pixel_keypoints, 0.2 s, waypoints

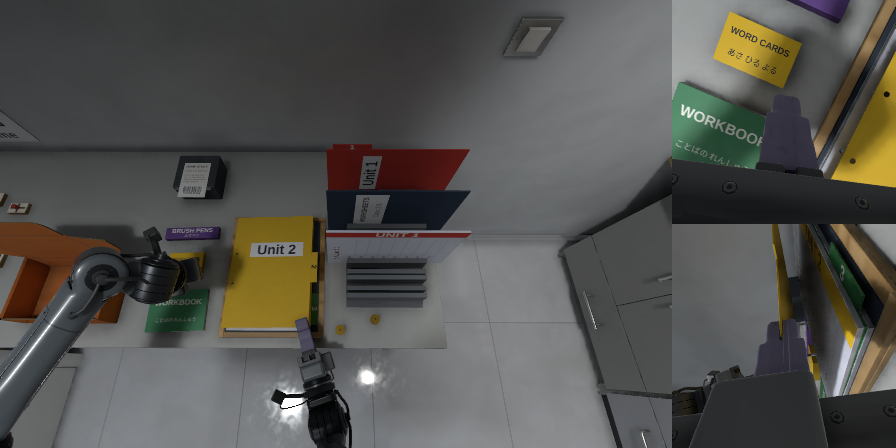R -79 236 745, -30 -84 45, 6 45 89, 1. L -353 110 760, -16 6 98, 96 -21 17, 0. Base. Head 0 66. Camera 844, 0 -41 -91

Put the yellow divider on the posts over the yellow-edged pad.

R480728514466648516466650508 L336574500358565501347569499 B500500500
